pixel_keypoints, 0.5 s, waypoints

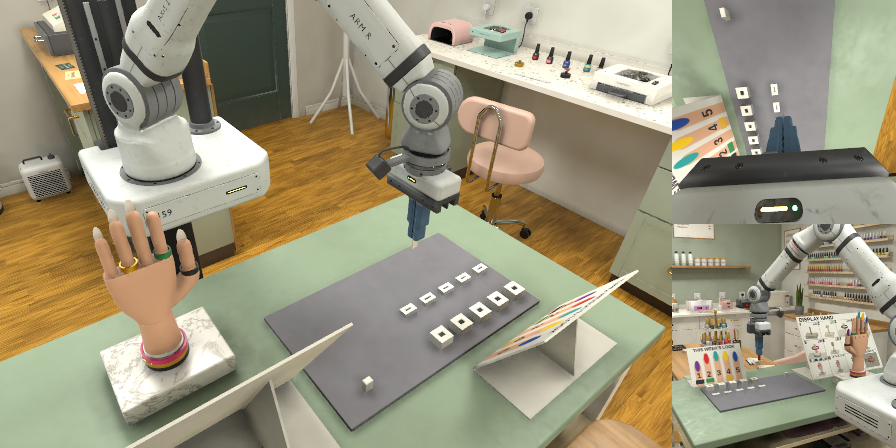R 133 12 761, 0 81 58, -58 -47 66, 0. Base. Camera 1478, 0 -81 -58

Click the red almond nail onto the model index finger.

R476357353481475369475469367 B500500500
